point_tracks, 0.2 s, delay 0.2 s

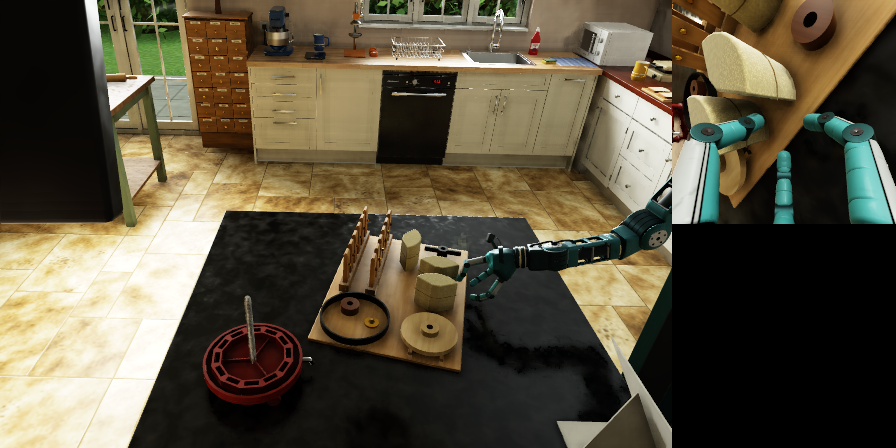R 389 178 1418, -63 58 52, 75 63 20, 54, tips 0 -35 152, 30 17 152, -31 18 153. Base. Camera 952, 2 -85 -53
0: (502.0, 261.9, 1.356)
1: (459.9, 276.6, 1.410)
2: (477.6, 292.0, 1.425)
3: (0.000, -0.035, 0.152)
4: (0.030, 0.017, 0.152)
5: (-0.031, 0.018, 0.153)
base: (0.000, 0.000, 0.000)

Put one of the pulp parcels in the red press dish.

0: (527.3, 247.5, 1.320)
1: (485.6, 267.8, 1.374)
2: (505.8, 283.3, 1.379)
3: (0.000, -0.036, 0.153)
4: (0.030, 0.018, 0.152)
5: (-0.031, 0.017, 0.153)
